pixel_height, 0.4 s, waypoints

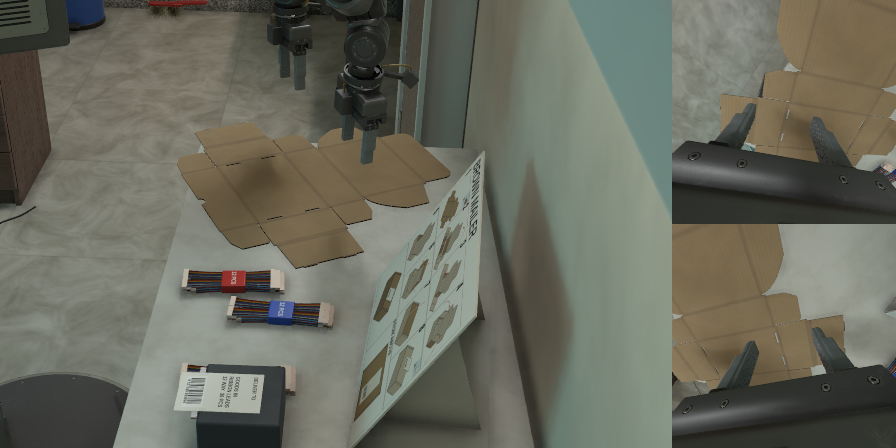R 62 859 1595, -4 100 8, 41 9 -91, 70. L -64 858 1873, 4 100 -8, 41 -9 -91, 70. Base. Camera 1010, 2 54 84, 100 -3 0

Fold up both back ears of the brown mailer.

R355175088 L291105088
